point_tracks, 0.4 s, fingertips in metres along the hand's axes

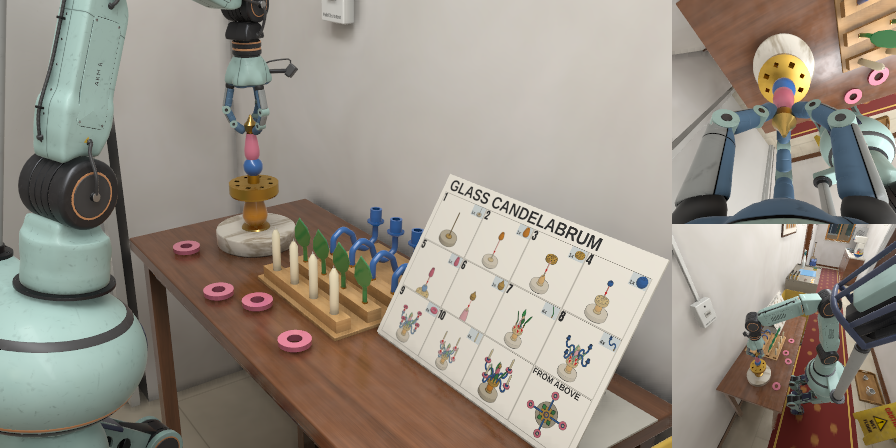R -180 -205 1576, 1 93 37, -34 35 -87, 21, tips 0 -18 146, 17 9 145, -16 9 146. Base. Camera 669, -1 -93 -38
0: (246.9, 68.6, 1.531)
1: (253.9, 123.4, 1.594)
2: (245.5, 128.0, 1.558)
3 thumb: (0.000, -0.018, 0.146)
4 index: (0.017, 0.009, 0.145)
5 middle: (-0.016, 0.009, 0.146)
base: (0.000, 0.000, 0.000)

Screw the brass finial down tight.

0: (247.3, 67.6, 1.530)
1: (254.5, 122.4, 1.594)
2: (245.8, 127.2, 1.557)
3 thumb: (0.000, -0.020, 0.146)
4 index: (0.019, 0.010, 0.145)
5 middle: (-0.018, 0.010, 0.146)
